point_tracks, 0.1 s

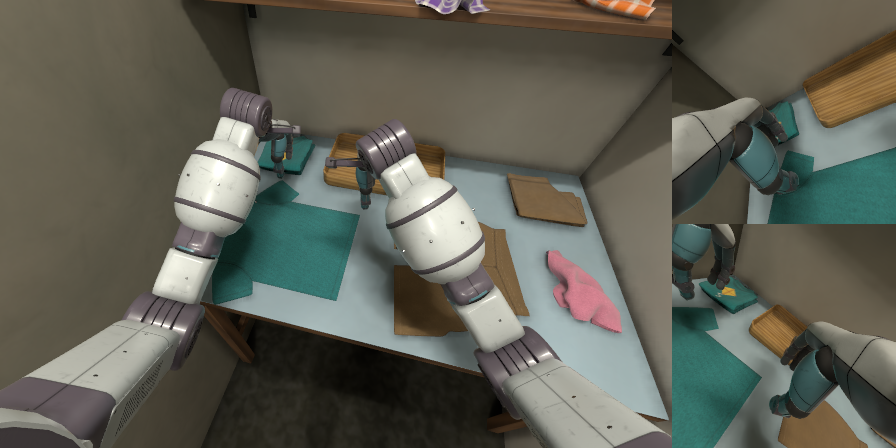R 77 -85 786, 0 63 78, 9 -78 62, 60, tips 21 18 153, 30 98 155, 6 98 155. L -151 -176 864, 0 63 77, -9 77 -63, 60, tips 21 -17 153, 30 -98 155, 6 -98 154. Base. Camera 1528, 0 -63 -78
0: (368.7, 153.0, 0.692)
1: (364.4, 201.5, 0.761)
2: (365.1, 179.7, 0.811)
3: (0.021, 0.018, 0.153)
4: (0.030, 0.098, 0.155)
5: (0.006, 0.098, 0.155)
10: (275.7, 124.3, 0.771)
11: (279.2, 170.8, 0.839)
12: (284.8, 152.8, 0.889)
13: (0.021, -0.017, 0.153)
14: (0.030, -0.098, 0.155)
15: (0.006, -0.098, 0.154)
base: (0.000, 0.000, 0.000)

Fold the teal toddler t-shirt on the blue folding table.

0: (368.5, 153.1, 0.693)
1: (364.3, 201.4, 0.762)
2: (365.0, 179.8, 0.811)
3: (0.022, 0.019, 0.153)
4: (0.030, 0.097, 0.155)
5: (0.006, 0.097, 0.154)
10: (275.7, 124.5, 0.772)
11: (279.3, 170.9, 0.840)
12: (284.7, 152.9, 0.890)
13: (0.022, -0.018, 0.154)
